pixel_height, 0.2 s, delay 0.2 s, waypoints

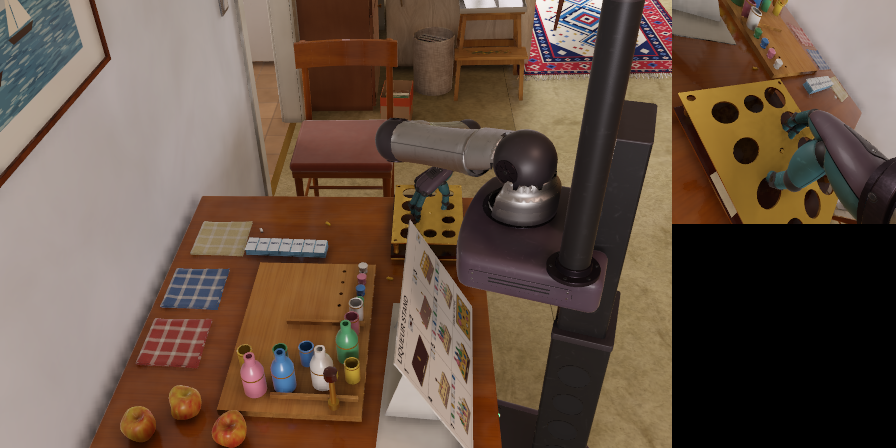R 187 1138 1521, 0 100 1, -92 0 -40, 65, tips 16 8 124, 24 92 125, 6 84 125, -10 43 56, -22 42 51. Base. Camera 1200, -4 61 79, 100 7 0

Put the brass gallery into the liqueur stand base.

R430213052499499499485t501514499i500492500m499494499r500500500l500500500 B500500500
